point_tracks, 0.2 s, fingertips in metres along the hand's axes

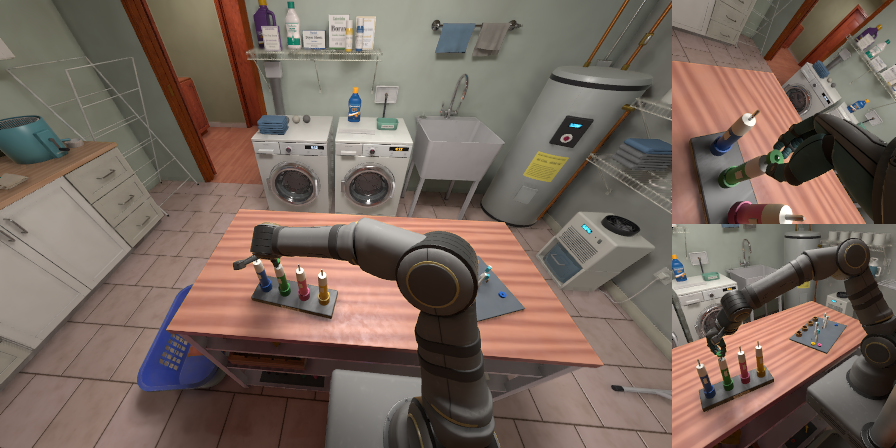R -175 104 652, 0 73 68, -27 -66 70, 16, tips 13 24 105, 20 53 105, 5 52 105. Base. Camera 724, 0 -73 -68
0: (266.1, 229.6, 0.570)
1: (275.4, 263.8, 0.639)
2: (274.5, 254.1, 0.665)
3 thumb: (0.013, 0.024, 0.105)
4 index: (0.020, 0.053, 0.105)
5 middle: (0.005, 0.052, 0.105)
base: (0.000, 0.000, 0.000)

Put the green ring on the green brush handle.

0: (267.5, 234.7, 0.582)
1: (276.3, 265.6, 0.656)
2: (275.7, 259.9, 0.672)
3 thumb: (0.013, 0.027, 0.104)
4 index: (0.020, 0.052, 0.105)
5 middle: (0.005, 0.051, 0.105)
